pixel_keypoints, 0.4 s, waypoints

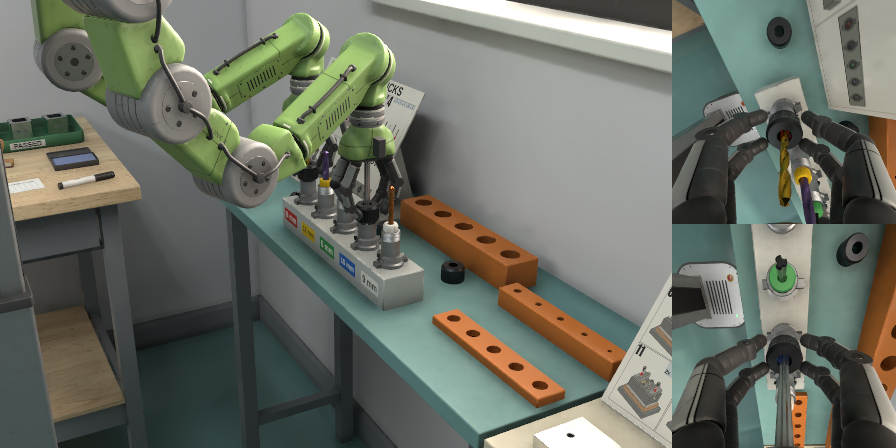R 53 -31 1397, 1 92 39, 89 -18 41, 36, tips 19 -26 147, 18 26 146, -18 26 147, -18 -26 147. L -57 -116 1599, 1 92 39, 99 -5 10, 37, tips 19 26 146, 18 -26 147, -18 -26 146, -18 26 146. Base. Camera 655, -1 -92 -39

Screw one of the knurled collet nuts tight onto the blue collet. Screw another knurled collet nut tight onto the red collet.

R530373499527480491532465508t500500500i500500500m500500500r500500500 L469324499478407510464418489t500501500i500500500m500500500r500500500 B500500500
